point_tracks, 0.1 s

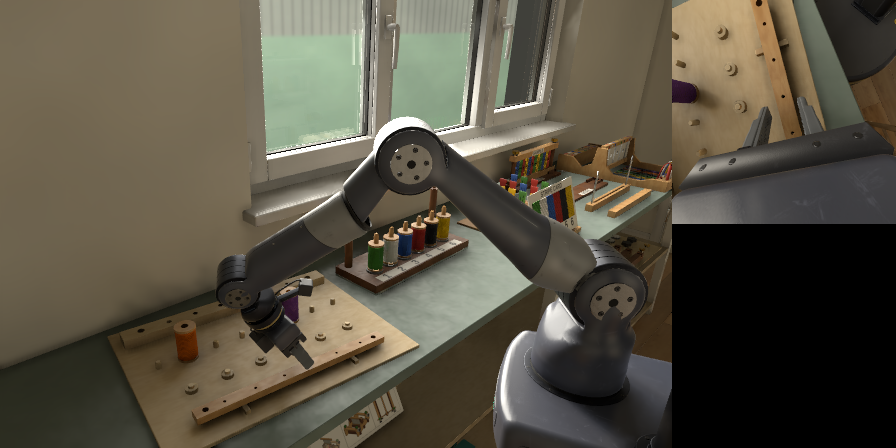R -68 248 938, 40 69 60, 58 32 -75, 40. Base. Camera 649, 1 -92 -38
0: (268.2, 317.4, 0.866)
1: (290.8, 345.9, 0.961)
2: (307.4, 362.2, 0.916)
base: (0.000, 0.000, 0.000)

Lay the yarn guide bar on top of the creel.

0: (268.2, 319.1, 0.867)
1: (290.7, 347.3, 0.962)
2: (307.3, 363.7, 0.917)
